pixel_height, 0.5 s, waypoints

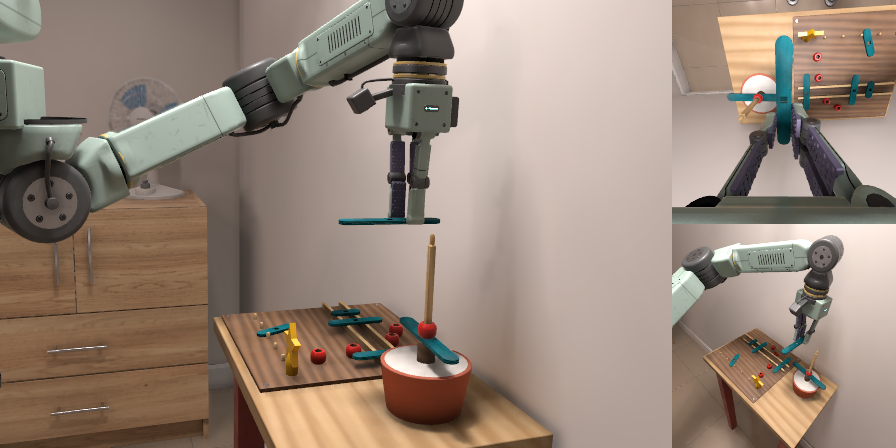R 95 125 806, -1 100 0, -26 0 96, 17. Base. Camera 353, 0 18 98, 100 -3 0

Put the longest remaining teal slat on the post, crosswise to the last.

R452211232500500499493 B500500500
